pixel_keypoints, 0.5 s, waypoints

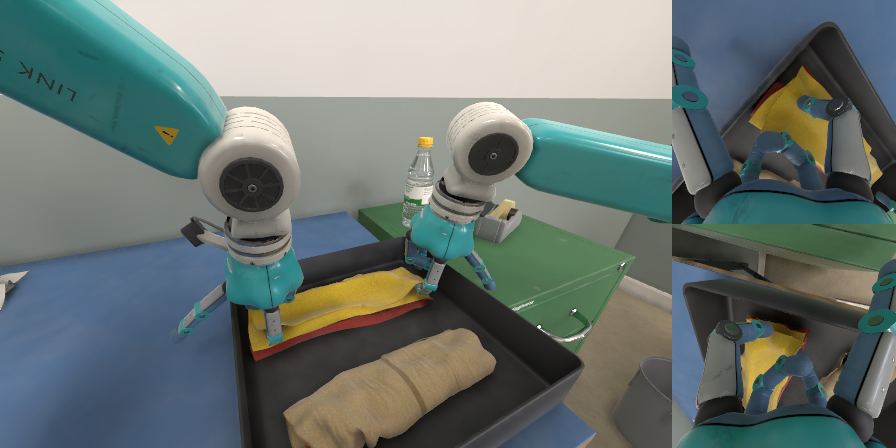R 132 81 398, -11 78 62, -20 59 -78, 31, tips 0 -25 121, 98 0 106, 0 20 123, 17 0 79. L -88 119 329, -11 78 62, -39 -61 69, 36, tips 0 28 123, 98 0 107, 0 -22 124, 17 0 79. Base. Head -26 26. Camera 292, 0 -90 -44

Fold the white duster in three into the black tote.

R619483468586557480589599468t500496502i499500500m500500500 L426543453427614470438677456t500500500i500500500m500500500r500500500 B500500500 E500500
